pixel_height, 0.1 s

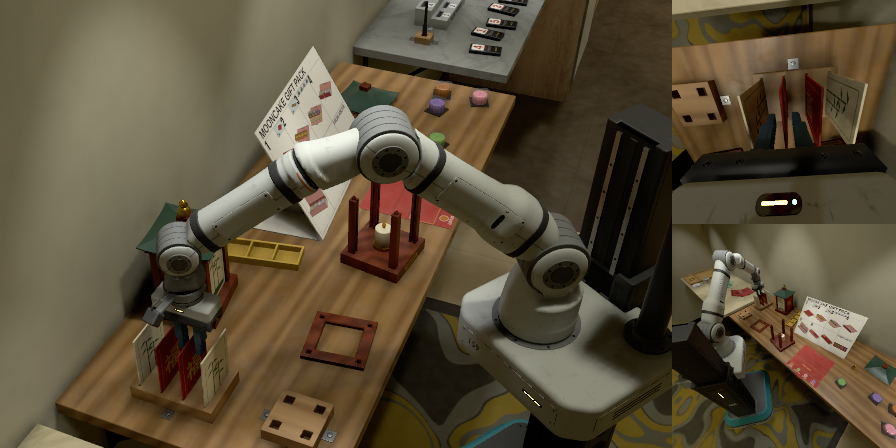R -248 1112 1046, 0 100 1, -93 0 38, 22. Base. Camera 1242, 0 62 78, 100 -1 0

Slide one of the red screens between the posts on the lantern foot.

R192346122500500500500 B500500500
